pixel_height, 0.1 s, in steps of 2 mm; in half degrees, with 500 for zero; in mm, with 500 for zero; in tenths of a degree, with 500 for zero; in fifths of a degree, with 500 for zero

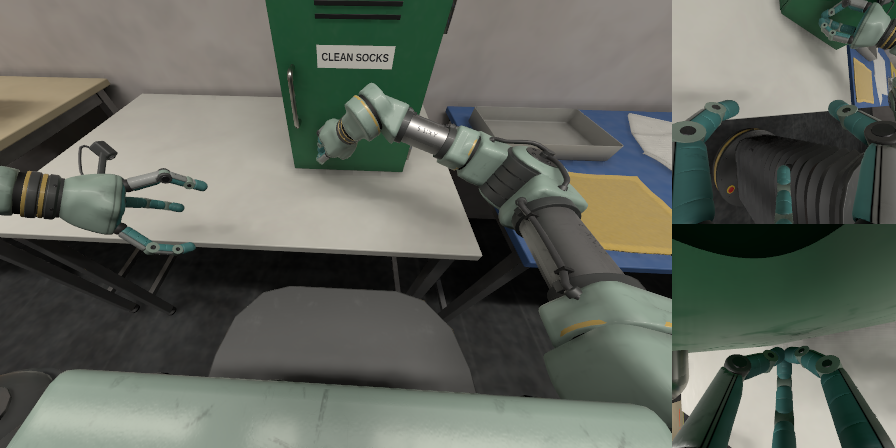R -36 373 542, -42 73 55, 45 69 -57, 0, tips 0 -7 146, 6 4 147, -7 4 147. L -278 319 272, 63 67 39, 57 -74 35, 111, tips 0 63 147, 55 -32 147, -55 -32 146. Base. Head 3 52. Camera 1277, 0 79 61, 100 0 0

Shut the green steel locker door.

R322152452498499500501t500504498i495497497m505497497 L185212479500500500499t500500500i500500500m500500500 B500500500
